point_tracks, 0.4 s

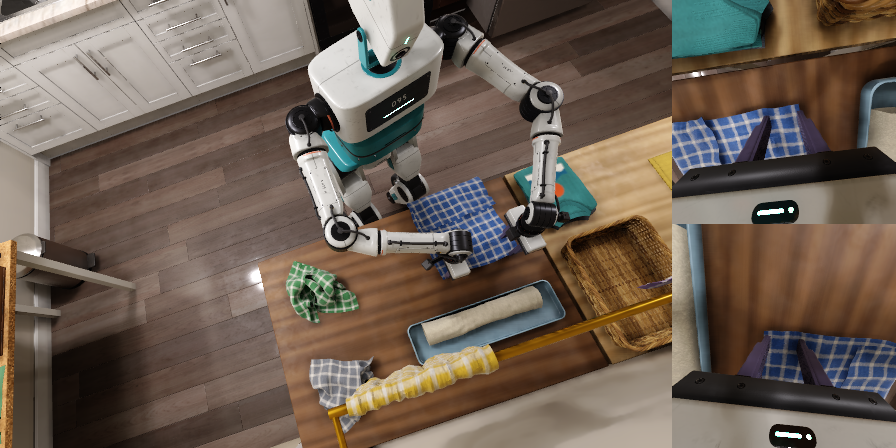R 348 137 1147, 14 34 93, -30 -88 37, 48. L 551 64 1143, 14 34 93, 31 88 -36, 48. Base. Camera 1976, -14 -34 -93
0: (449.6, 256.4, 1.036)
1: (448.1, 275.8, 1.135)
2: (439.3, 256.0, 1.160)
10: (520.9, 231.2, 1.032)
11: (513.1, 252.8, 1.131)
12: (502.8, 233.7, 1.156)
base: (0.000, 0.000, 0.000)

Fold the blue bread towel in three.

0: (449.4, 256.5, 1.037)
1: (447.5, 274.8, 1.137)
2: (439.6, 257.1, 1.160)
10: (520.8, 231.2, 1.032)
11: (512.5, 251.8, 1.133)
12: (503.3, 234.7, 1.155)
